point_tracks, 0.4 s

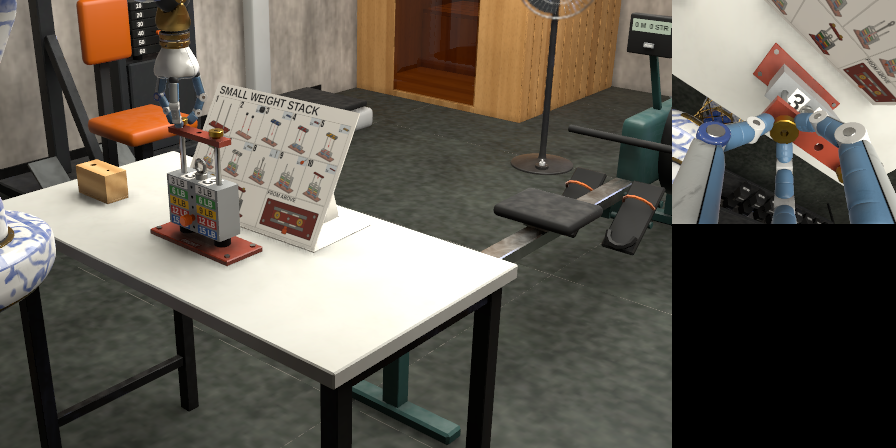R -318 -215 1846, 0 92 38, 85 20 -48, 23, tips 0 -20 146, 18 10 146, -15 9 146. Base. Camera 773, 0 -92 -39
0: (175.1, 59.4, 1.800)
1: (171.2, 116.3, 1.856)
2: (187.2, 119.3, 1.835)
3: (0.000, -0.020, 0.146)
4: (0.018, 0.010, 0.146)
5: (-0.015, 0.009, 0.146)
base: (0.000, 0.000, 0.000)

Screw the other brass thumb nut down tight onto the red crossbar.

0: (174.7, 59.0, 1.799)
1: (179.0, 115.7, 1.858)
2: (178.5, 119.3, 1.832)
3: (0.000, 0.008, 0.130)
4: (-0.017, -0.010, 0.120)
5: (0.016, -0.010, 0.121)
